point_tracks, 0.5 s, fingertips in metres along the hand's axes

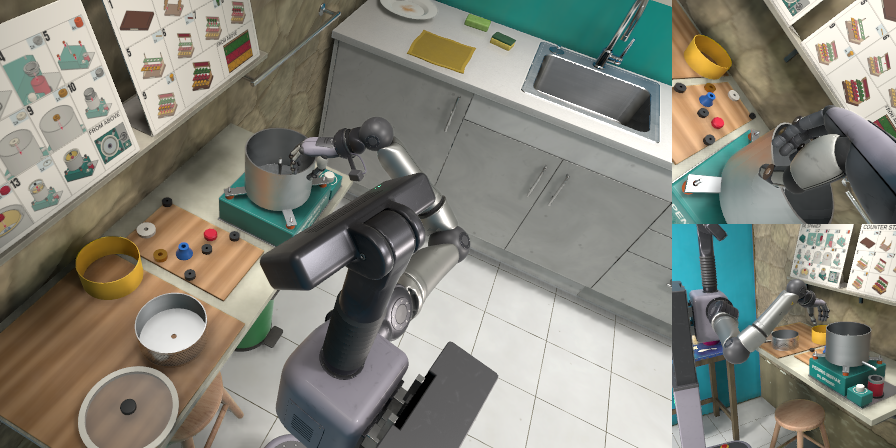R -74 -117 1123, -39 57 72, -89 -43 -14, 21, tips 13 22 105, 18 56 105, 4 56 105, -10 57 102. Base. Camera 1020, 16 -66 -74
0: (321.6, 134.3, 1.037)
1: (310.3, 175.5, 1.126)
2: (293.9, 167.4, 1.120)
3 thumb: (0.013, 0.022, 0.105)
4 index: (0.018, 0.056, 0.105)
5 middle: (0.004, 0.056, 0.105)
6 ring: (-0.010, 0.057, 0.102)
base: (0.000, 0.000, 0.000)

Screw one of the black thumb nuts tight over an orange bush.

0: (276.3, 171.8, 1.065)
1: (273.1, 210.5, 1.154)
2: (256.9, 202.8, 1.153)
3 thumb: (0.013, 0.022, 0.104)
4 index: (0.018, 0.057, 0.105)
